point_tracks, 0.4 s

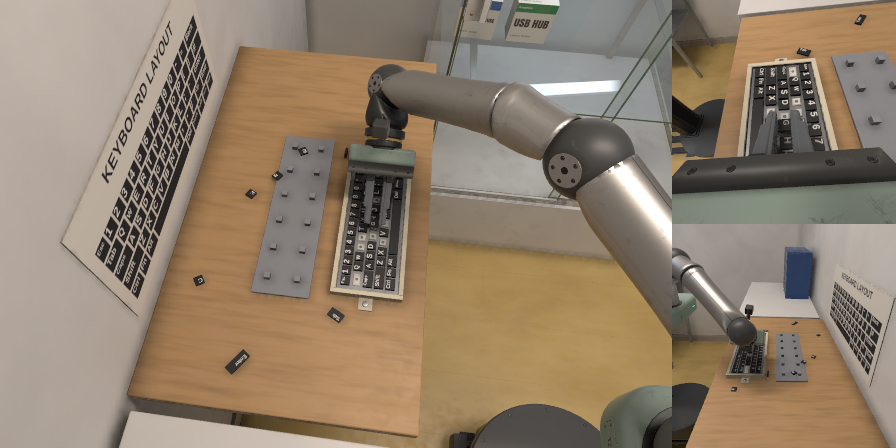R 68 -12 880, -11 99 9, -99 -12 7, 15. Base. Camera 1652, -1 -49 -87
0: (382.1, 147.2, 0.870)
1: (384.0, 217.4, 0.879)
2: (364.1, 215.1, 0.881)
base: (0.000, 0.000, 0.000)

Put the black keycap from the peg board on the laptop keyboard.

0: (380.8, 150.4, 0.878)
1: (379.1, 219.4, 0.888)
2: (367.5, 218.2, 0.889)
